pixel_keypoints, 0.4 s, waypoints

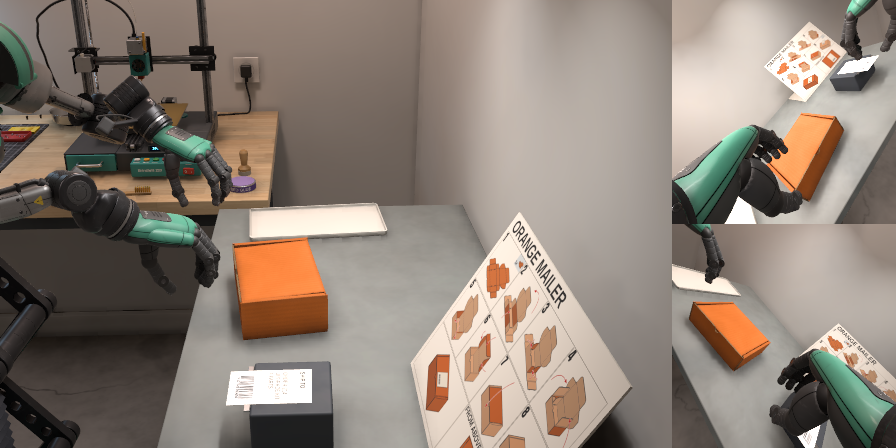R -218 80 1102, 17 85 49, 87 -37 33, 30, tips 15 24 124, 21 69 125, 4 69 125, -13 70 121, -28 72 109. L -245 -46 1372, 20 92 35, -91 4 41, 56, tips 15 -11 125, 21 -82 125, 4 -82 125, -13 -83 121, -28 -85 109. Base. Camera 1571, -1 -91 -41

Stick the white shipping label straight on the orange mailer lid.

R285513492320624489347600473t500500500i500500500m500499500l500500500 L346366500346462501383459499t500500500i500500500m500500500r500501500l500500500 B500500500
